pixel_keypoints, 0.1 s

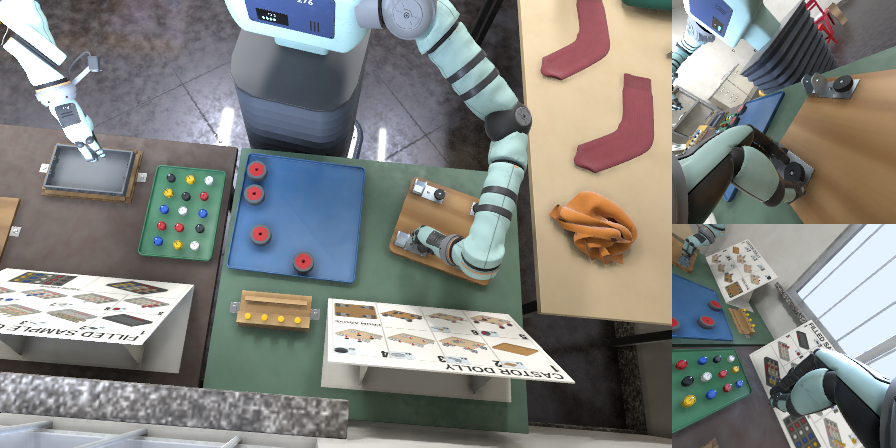R -470 -140 915, 0 47 88, 38 81 -44, 0, tips 12 34 104, 18 42 105, 4 41 105. L 204 51 1083, -6 32 95, 78 61 -16, 16, tips 13 -20 105, 13 -59 105, 5 -37 54. Base. Camera 1065, 6 -32 -94

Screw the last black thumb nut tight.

R233330500t500504499i500497499m500499500 L600506501592532503580529498t500499500i500500500m500500500 B500500500
